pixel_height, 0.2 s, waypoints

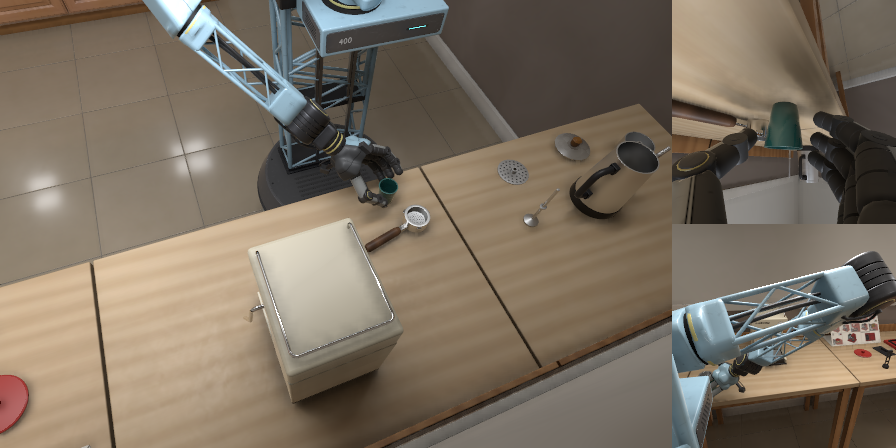R 186 904 653, 75 64 -19, 24 0 97, 71, tips 0 -48 176, 30 47 178, 0 47 179, -30 47 179. Base. Camera 958, 5 86 51, 100 -6 0

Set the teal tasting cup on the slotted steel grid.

R385187049500500500487t500508500i500492500m500492500r500492499 B500500500
